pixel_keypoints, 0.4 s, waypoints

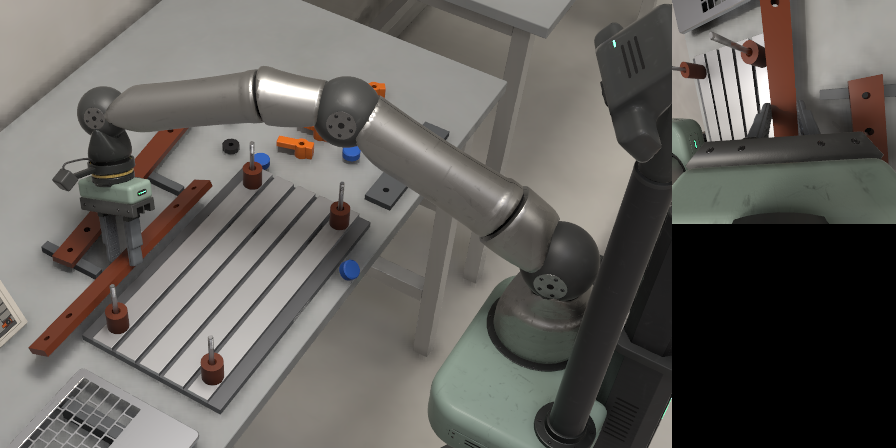R -324 47 1716, 8 95 32, -82 -12 56, 36. Base. Camera 1349, 5 -68 -73

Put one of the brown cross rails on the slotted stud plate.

R307364470322482478298472473 B500500500
